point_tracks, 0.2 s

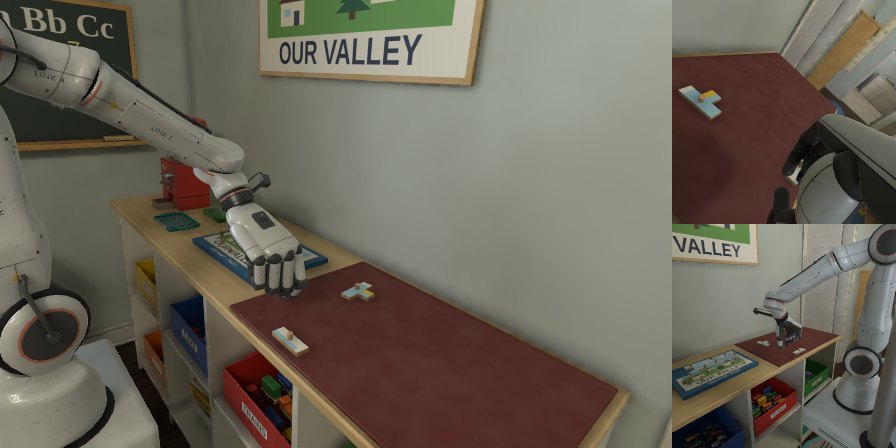R -126 146 828, -6 94 34, 81 25 -53, 8, tips 24 45 154, 25 87 156, 9 61 105, -14 57 94, -30 56 84. Base. Camera 479, 5 -94 -33
0: (274.3, 240.4, 0.787)
1: (268.7, 292.2, 0.836)
2: (278.7, 296.9, 0.821)
3: (0.024, 0.045, 0.154)
4: (0.025, 0.087, 0.156)
5: (0.009, 0.061, 0.105)
6: (-0.014, 0.057, 0.094)
7: (-0.030, 0.056, 0.084)
base: (0.000, 0.000, 0.000)

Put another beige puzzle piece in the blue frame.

0: (283.2, 253.1, 0.738)
1: (277.9, 307.5, 0.787)
2: (287.0, 313.3, 0.769)
4: (0.024, 0.087, 0.156)
5: (0.009, 0.062, 0.106)
6: (-0.014, 0.058, 0.093)
